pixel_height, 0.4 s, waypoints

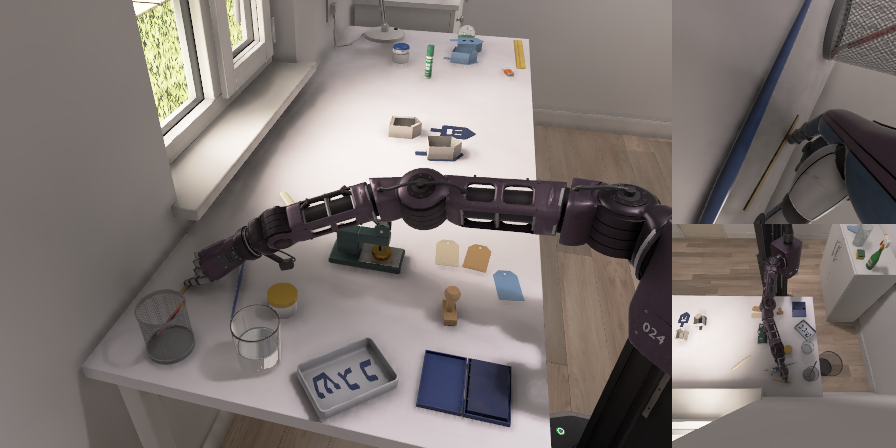R -264 720 809, -57 55 61, -65 14 -74, 61, tips 13 -11 103, 13 89 104, 6 37 62, -8 33 55, -18 32 49. Camera 737, 0 60 80, 100 1 0

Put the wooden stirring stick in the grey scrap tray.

R207267013500500500499t500500500i499500500m500500500r500500500l500500500
